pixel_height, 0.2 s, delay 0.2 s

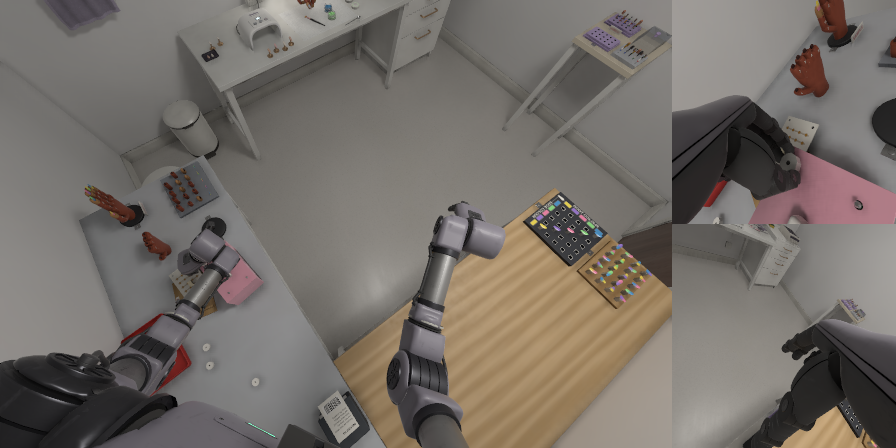R 336 737 279, 0 100 0, 38 0 93, 96, tips 15 -12 123, 26 105 124, 5 106 125, -16 106 122, -40 102 103. L -469 916 214, 0 100 0, 99 0 16, 18, tips 15 -27 125, 22 -61 126, 5 -59 126, -11 -40 66, -27 -38 59. Base. Camera 1052, 0 93 36, 100 0 0

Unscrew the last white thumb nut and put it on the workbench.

R449225315 L201261135500486500483t501488497i500505498m500506497r500500496l500500497 B500500500
